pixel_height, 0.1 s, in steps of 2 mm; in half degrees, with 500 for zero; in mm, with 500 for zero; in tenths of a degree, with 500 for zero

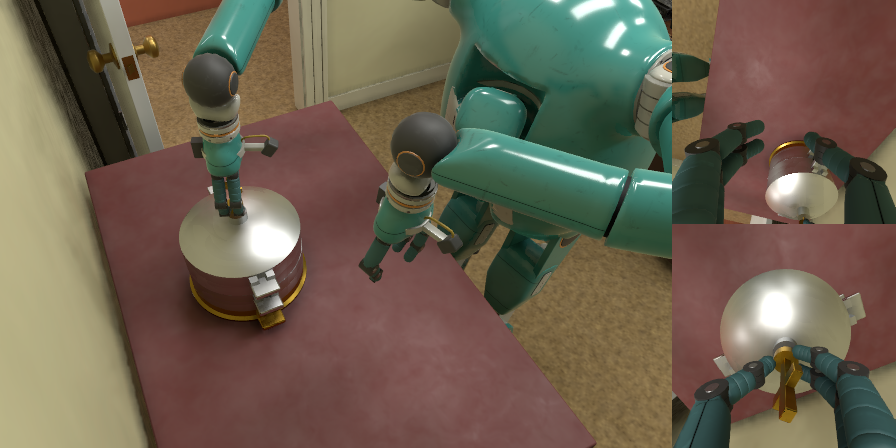R -172 681 647, 0 100 0, 5 0 -100, 17, tips 0 -18 145, 12 17 146, -12 17 146. L 77 640 488, -8 99 8, -71 0 -71, 43, tips 0 31 146, 12 -29 147, -12 -29 147. Base. Camera 1680, 0 75 66, 100 0 0

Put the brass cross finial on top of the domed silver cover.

R234202495500500500485t500511496i500491497m500492497 L390260520500500500501t500500500i500500500m500500500 B500500500
